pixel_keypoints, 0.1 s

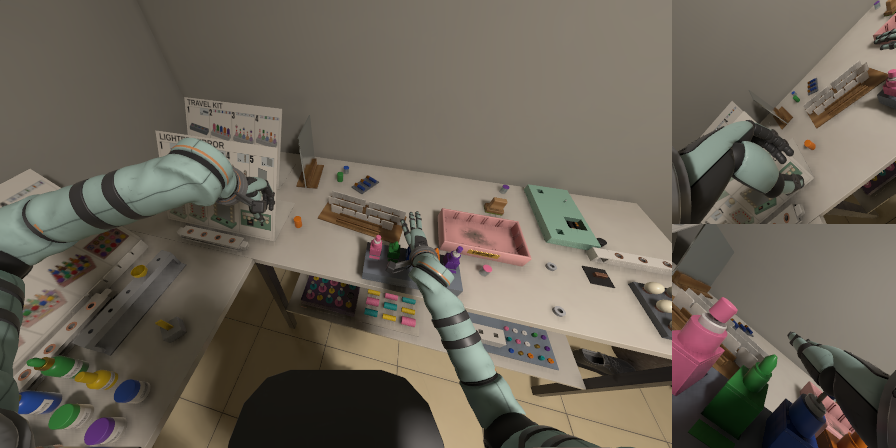R 216 53 681, -1 19 98, 25 -95 19, 25, tips 47 87 63, 23 121 81, 4 129 86. L -160 -27 501, 0 65 76, -18 75 -63, 25, tips 13 -21 105, 20 -58 105, 5 -58 105. Base. Head 0 45. Camera 616, 0 -65 -76

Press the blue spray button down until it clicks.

R584520514567540510570515512t501500500i500499500m500500500 L412414500t500500500i500500500m501500500 B500500500
